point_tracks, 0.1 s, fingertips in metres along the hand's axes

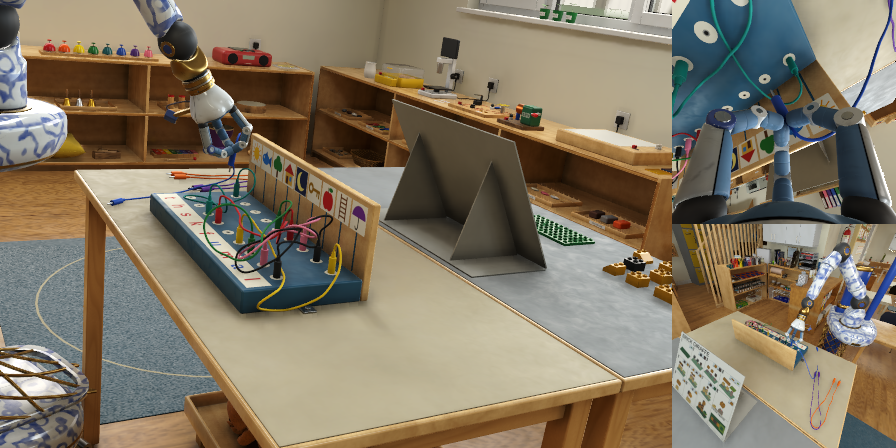R -208 -148 1573, 37 79 49, 56 -61 56, 3, tips 0 -9 131, 12 5 132, -7 1 132. Base. Camera 1244, 12 -95 -30
0: (207.5, 100.3, 1.514)
1: (230.0, 154.3, 1.566)
2: (237.2, 147.9, 1.580)
3 thumb: (0.000, -0.009, 0.131)
4 index: (0.012, 0.005, 0.132)
5 middle: (-0.007, 0.001, 0.132)
base: (0.000, 0.000, 0.000)

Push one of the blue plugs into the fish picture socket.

0: (214.6, 122.8, 1.505)
1: (241.2, 170.2, 1.574)
2: (247.5, 163.6, 1.582)
3 thumb: (0.000, -0.006, 0.129)
4 index: (0.003, 0.002, 0.126)
5 middle: (0.002, -0.002, 0.125)
